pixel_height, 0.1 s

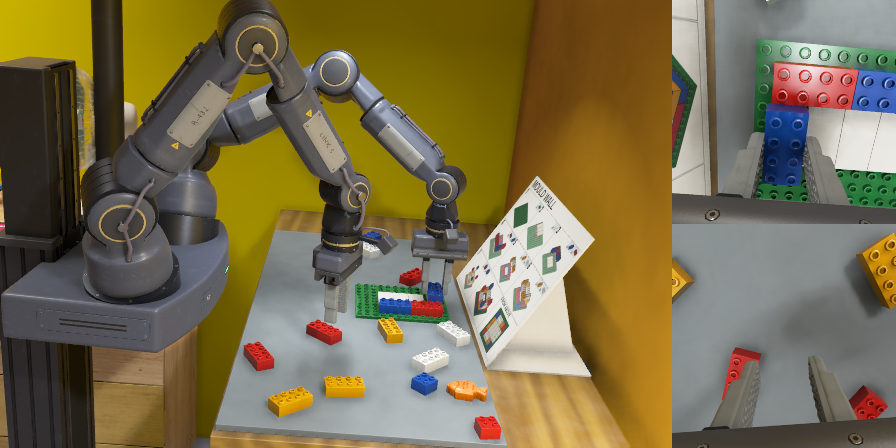R 39 567 1215, 0 100 0, -37 0 -93, 39. L 248 610 1449, 0 100 0, -100 0 2, 31. Base. Camera 666, 2 32 95, 100 -7 0

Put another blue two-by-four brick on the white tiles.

R335309100 L432290048500500500487 B500500500
